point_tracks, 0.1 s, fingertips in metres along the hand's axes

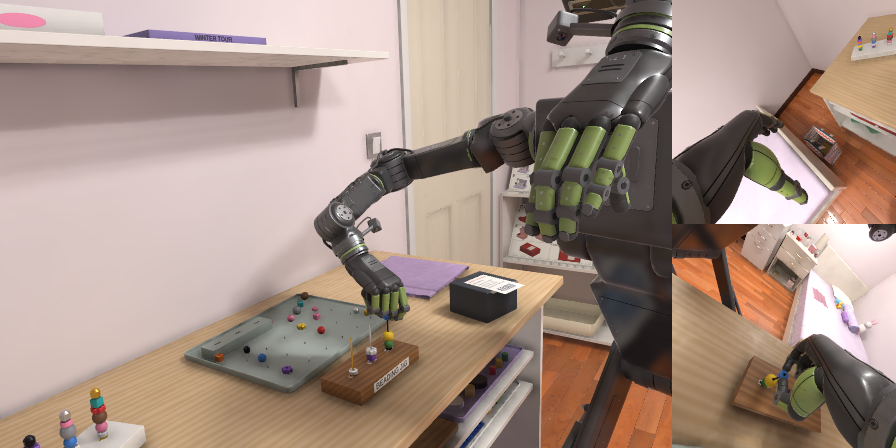R 100 191 1030, 9 98 20, 71 7 -70, 4, tips 17 33 106, 18 59 108, 7 45 64, -10 42 58, -22 41 52. L 220 -11 468, 7 97 22, 84 -18 51, 96, tips 15 12 123, 21 -106 124, 4 -106 125, -13 -107 122, -28 -104 102. Base. Camera 511, -7 -97 -22
0: (381.2, 261.5, 1.006)
1: (381.1, 319.1, 1.038)
2: (390.6, 321.6, 1.021)
3 thumb: (0.017, 0.033, 0.106)
4 index: (0.018, 0.059, 0.108)
5 middle: (0.007, 0.045, 0.064)
6 ring: (-0.010, 0.042, 0.058)
7 little: (-0.022, 0.041, 0.052)
10: (586.1, 71.1, 0.441)
11: (618.6, 200.5, 0.497)
12: (539.4, 222.2, 0.438)
13 thumb: (0.015, 0.012, 0.123)
14 index: (0.021, -0.106, 0.124)
15 middle: (0.004, -0.106, 0.125)
16 ring: (-0.013, -0.107, 0.122)
17 little: (-0.028, -0.104, 0.102)
base: (0.000, 0.000, 0.000)

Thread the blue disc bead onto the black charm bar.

0: (381.5, 264.5, 1.008)
1: (382.0, 322.1, 1.039)
2: (390.2, 324.2, 1.024)
3 thumb: (0.017, 0.034, 0.105)
4 index: (0.019, 0.054, 0.105)
6 ring: (-0.011, 0.043, 0.057)
7 little: (-0.021, 0.041, 0.052)
10: (586.4, 71.0, 0.441)
11: (618.6, 200.4, 0.497)
12: (539.5, 221.9, 0.438)
